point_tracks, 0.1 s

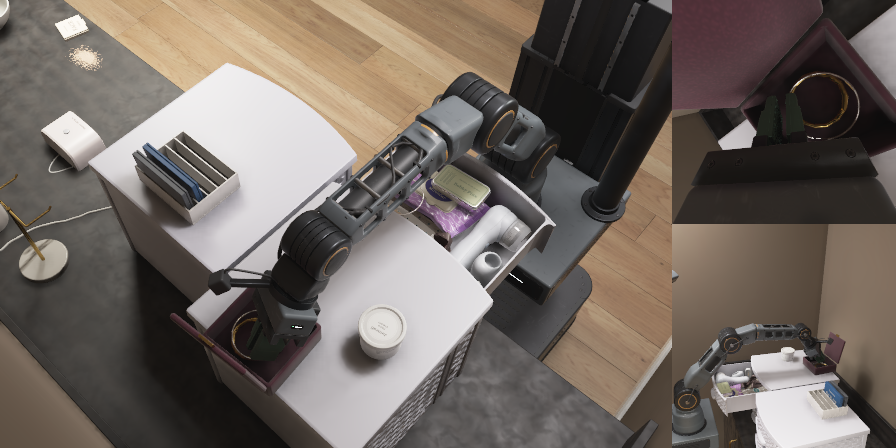R -104 176 1021, -42 79 45, -34 -59 73, 9. Camera 1287, -1 -55 -84
0: (295.2, 283.2, 0.967)
1: (265.0, 353.7, 1.010)
2: (259.6, 339.0, 1.031)

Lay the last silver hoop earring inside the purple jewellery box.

0: (295.0, 280.8, 0.961)
1: (265.6, 354.6, 1.000)
2: (258.1, 334.4, 1.030)
